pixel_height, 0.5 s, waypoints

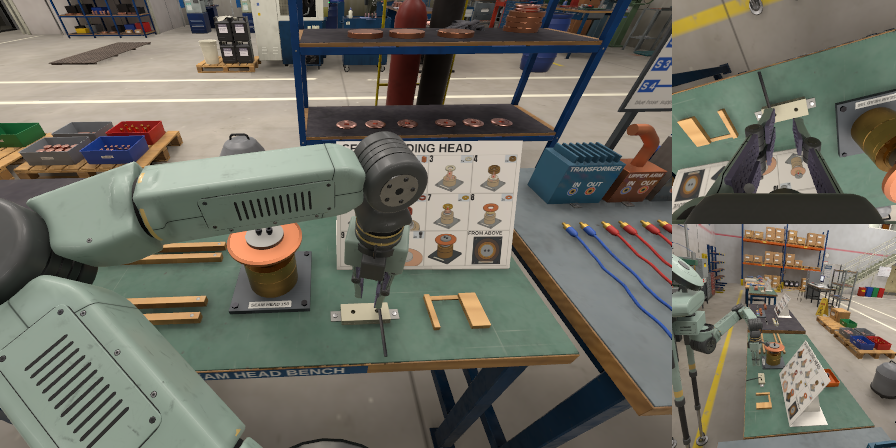R 58 407 307, 0 100 10, -98 -2 22, 23. Base. Head -4 40. Camera 538, 0 64 77, 100 0 0

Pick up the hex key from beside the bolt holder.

R383320061501471498497 B500500500 E499500
